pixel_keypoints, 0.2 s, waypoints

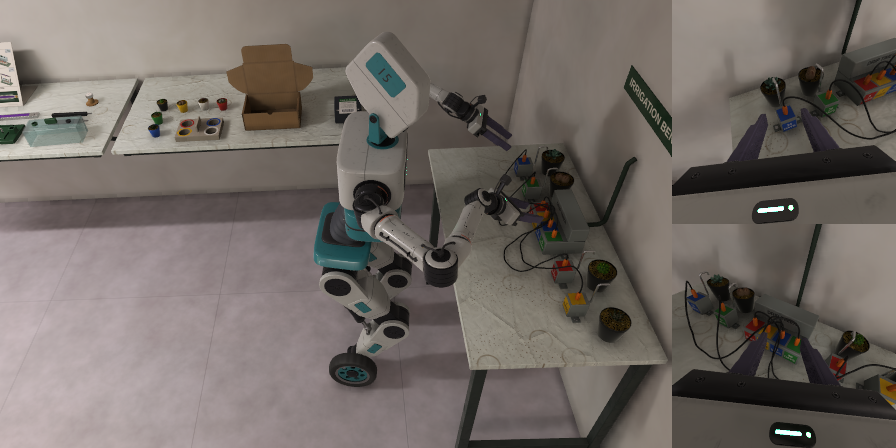R 627 -38 1769, 81 12 57, 38 64 -67, 62. L 645 -312 2076, 83 52 22, -26 69 -67, 63. Base. Camera 1426, -6 -71 -71

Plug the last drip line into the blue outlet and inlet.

R665467486680462489698489485 L642343495665380493666358497 B500500500
